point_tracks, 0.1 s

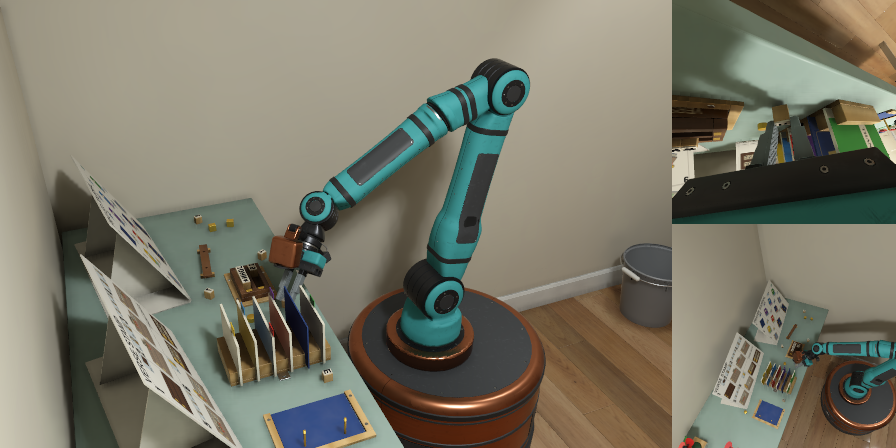R -118 174 1543, -35 92 -20, 88 24 -42, 19. Camera 960, -1 -86 -50
0: (303.1, 249.7, 1.568)
1: (278.0, 294.2, 1.552)
2: (291.9, 298.9, 1.535)

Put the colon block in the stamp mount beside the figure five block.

0: (294.1, 232.5, 1.563)
1: (276.4, 279.6, 1.538)
2: (284.2, 281.3, 1.531)
